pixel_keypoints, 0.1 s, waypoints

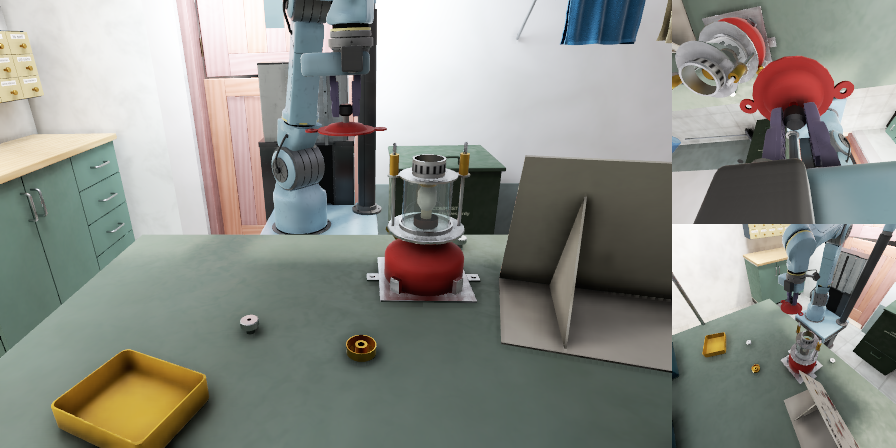R 26 -189 708, 4 92 38, -100 4 1, 21. Base. Camera 405, -3 -92 -39

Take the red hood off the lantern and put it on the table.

R470252545480363544469364542 B500500500
